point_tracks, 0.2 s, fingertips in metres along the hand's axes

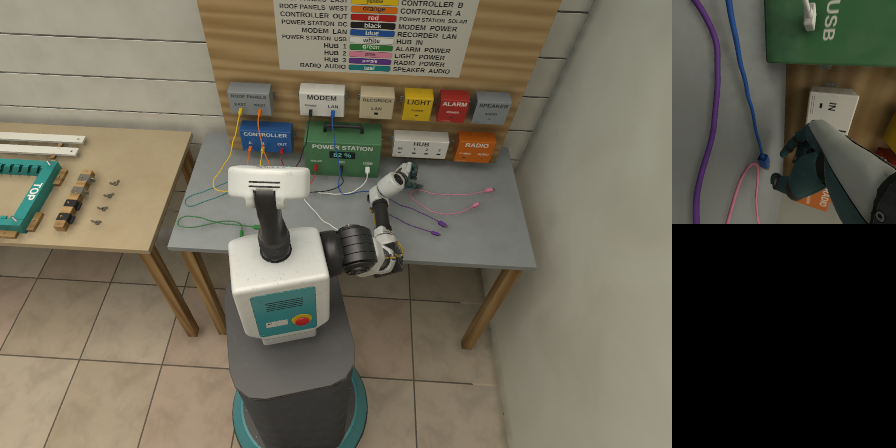R 308 -164 1765, 76 24 61, -20 -80 57, 14, tips 15 26 125, 15 67 126, 6 43 74, -10 40 66, -21 39 59. Base. Camera 2168, 1 -60 -80
0: (393.6, 170.8, 1.692)
1: (416.0, 183.8, 1.755)
2: (413.3, 177.2, 1.775)
3 thumb: (0.015, 0.026, 0.125)
4 index: (0.015, 0.067, 0.126)
5 middle: (0.006, 0.043, 0.074)
6 ring: (-0.010, 0.040, 0.066)
7 little: (-0.021, 0.039, 0.059)
base: (0.000, 0.000, 0.000)

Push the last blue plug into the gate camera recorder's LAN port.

0: (398.1, 170.4, 1.693)
1: (419.2, 183.9, 1.760)
2: (416.5, 177.4, 1.779)
3 thumb: (0.015, 0.027, 0.125)
5 middle: (0.006, 0.044, 0.074)
